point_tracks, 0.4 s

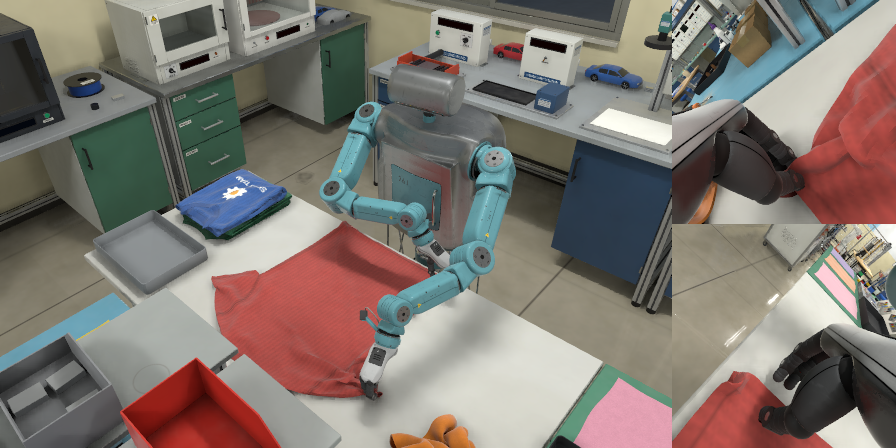R 315 168 1686, 4 80 60, 71 40 -58, 31, tips 15 24 124, 21 69 125, 4 71 125. L 89 422 1398, 2 82 57, 44 -52 73, 0, tips 15 -34 124, 21 -50 126, 5 -49 126. Base. Camera 1204, -4 -80 -60
0: (441.7, 248.0, 1.614)
1: (432.0, 274.8, 1.701)
2: (445.8, 282.4, 1.672)
3: (0.015, 0.024, 0.124)
4: (0.021, 0.069, 0.125)
5: (0.004, 0.071, 0.125)
10: (370.9, 358.1, 1.330)
11: (371.8, 387.8, 1.405)
12: (368.6, 393.7, 1.390)
13: (0.015, -0.034, 0.124)
14: (0.021, -0.050, 0.126)
15: (0.005, -0.049, 0.126)
base: (0.000, 0.000, 0.000)

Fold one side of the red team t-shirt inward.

0: (443.0, 254.4, 1.627)
1: (433.9, 281.1, 1.712)
2: (446.4, 288.0, 1.686)
3: (0.015, 0.026, 0.125)
4: (0.021, 0.068, 0.126)
5: (0.004, 0.068, 0.126)
10: (371.0, 358.1, 1.329)
11: (371.9, 387.8, 1.405)
12: (368.7, 393.7, 1.390)
13: (0.019, -0.067, 0.110)
14: (0.018, -0.029, 0.115)
15: (0.005, -0.036, 0.119)
